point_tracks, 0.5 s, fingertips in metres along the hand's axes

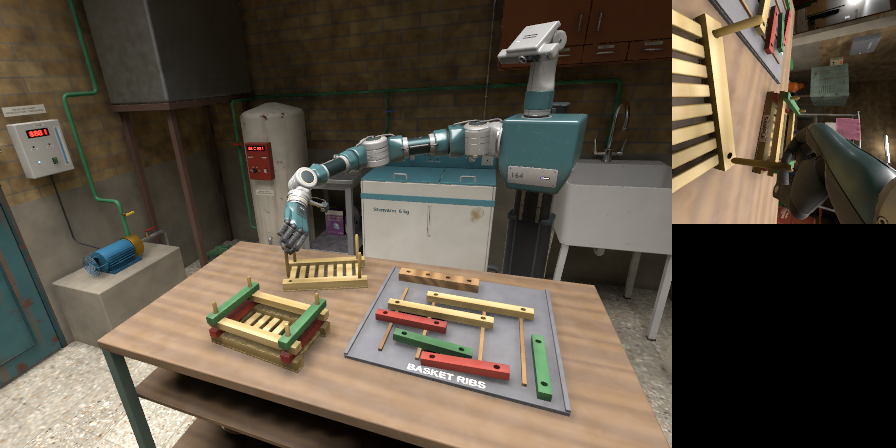R -146 78 1005, -54 84 1, 46 31 -83, 0, tips 17 34 106, 19 55 108, 7 43 67, -10 41 60, -20 38 55. Base. Camera 1427, -6 -92 -38
0: (305.7, 214.8, 1.005)
1: (281.0, 249.8, 1.014)
2: (283.4, 252.4, 0.997)
3 thumb: (0.017, 0.034, 0.106)
4 index: (0.019, 0.055, 0.108)
5 middle: (0.007, 0.043, 0.067)
6 ring: (-0.010, 0.041, 0.060)
7 little: (-0.020, 0.038, 0.055)
base: (0.000, 0.000, 0.000)

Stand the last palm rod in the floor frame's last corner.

0: (305.4, 215.8, 1.012)
1: (281.9, 251.6, 1.016)
2: (284.3, 253.9, 0.999)
3 thumb: (0.018, 0.037, 0.105)
4 index: (0.020, 0.051, 0.107)
